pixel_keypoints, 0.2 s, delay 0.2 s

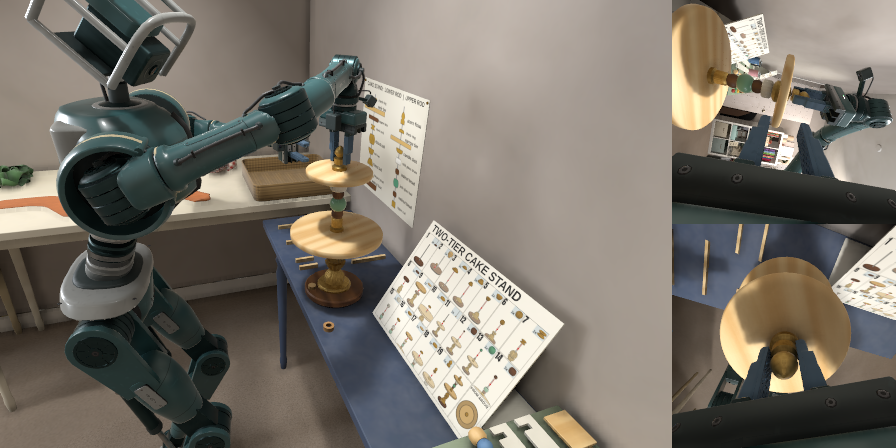R 11 -165 1061, -5 89 46, 77 33 -55, 29. L -90 -205 1211, 56 39 -74, 4 -90 -44, 34. Base. Camera 735, 4 -89 -45

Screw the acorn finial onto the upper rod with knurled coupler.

R507328500502396503506404499 L448376500 B500500500
